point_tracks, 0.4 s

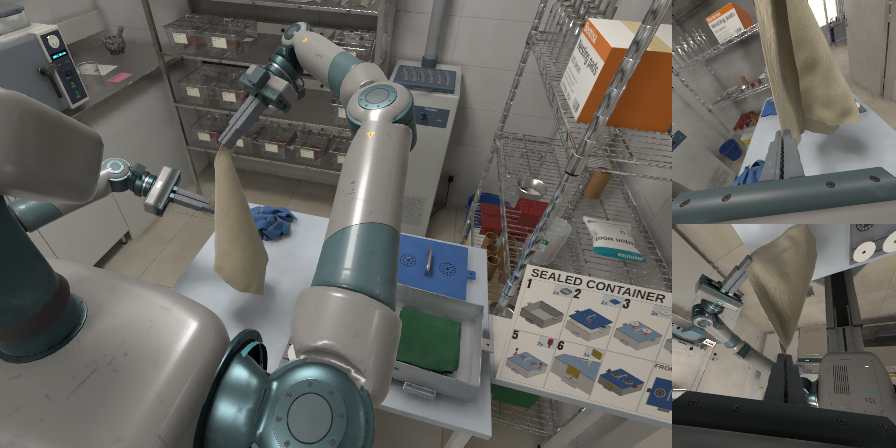R -229 -175 796, -61 79 -3, 69 50 -52, 2. L -329 -42 1036, 92 33 22, -17 83 -54, 2. Base. Camera 912, 2 -74 -68
0: (261.3, 95.3, 0.800)
1: (223.5, 138.0, 0.802)
2: (229.1, 142.0, 0.790)
10: (170.2, 192.6, 1.010)
11: (213.3, 211.0, 1.030)
12: (216.0, 204.5, 1.042)
base: (0.000, 0.000, 0.000)

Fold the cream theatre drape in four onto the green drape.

0: (261.7, 93.8, 0.798)
1: (223.7, 136.6, 0.800)
2: (229.6, 140.8, 0.788)
10: (169.9, 196.1, 1.023)
11: (212.3, 214.6, 1.043)
12: (215.4, 207.1, 1.056)
